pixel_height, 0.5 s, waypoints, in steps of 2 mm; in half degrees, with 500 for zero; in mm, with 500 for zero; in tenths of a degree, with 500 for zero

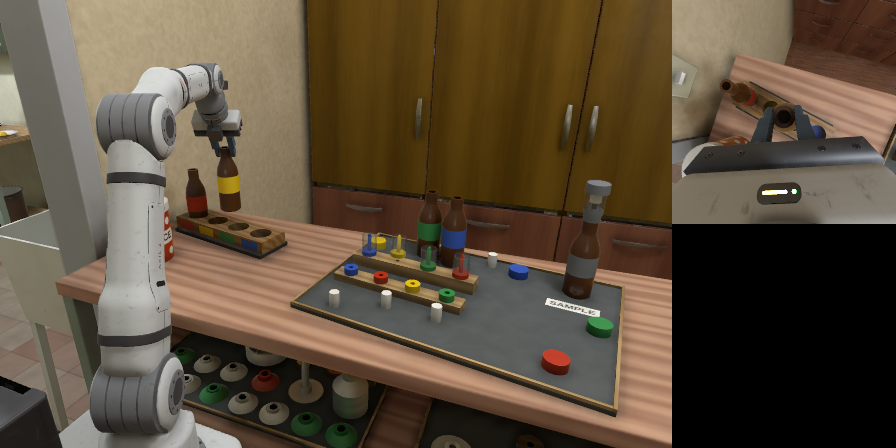R -291 282 1196, 1 85 53, 100 1 -3, 28. Base. Camera 1662, 0 38 93, 100 1 0

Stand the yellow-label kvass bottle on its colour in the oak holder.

R211160674500492500472 B500500500
